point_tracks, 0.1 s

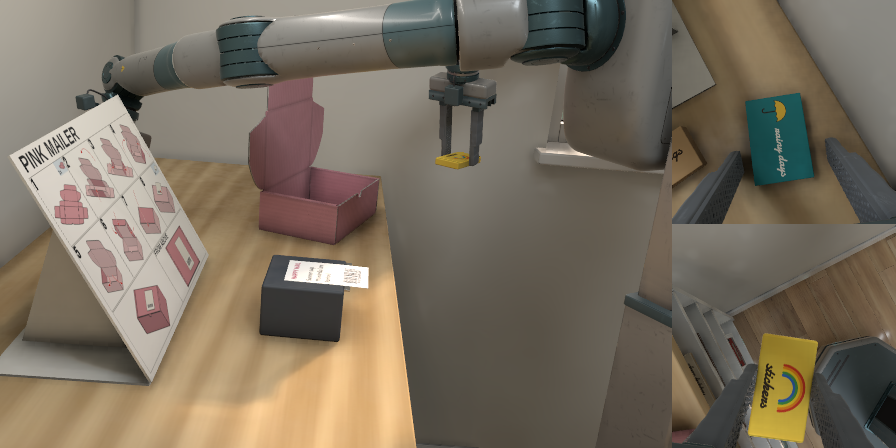R 259 -142 1584, 4 89 46, 79 25 -56, 54. L -434 -12 1379, -20 98 -1, -93 -19 33, 84. Base. Camera 475, 8 -95 -31
0: (460.9, 99.5, 1.529)
1: (443.4, 151.3, 1.604)
2: (474.7, 158.4, 1.563)
10: (110.0, 151.7, 1.381)
11: (73.2, 211.1, 1.397)
12: (120.5, 221.6, 1.362)
base: (0.000, 0.000, 0.000)

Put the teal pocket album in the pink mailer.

0: (460.9, 99.4, 1.529)
1: (445.4, 151.7, 1.602)
2: (472.6, 157.9, 1.566)
10: (109.9, 153.0, 1.382)
11: (73.2, 212.4, 1.397)
12: (120.5, 222.8, 1.363)
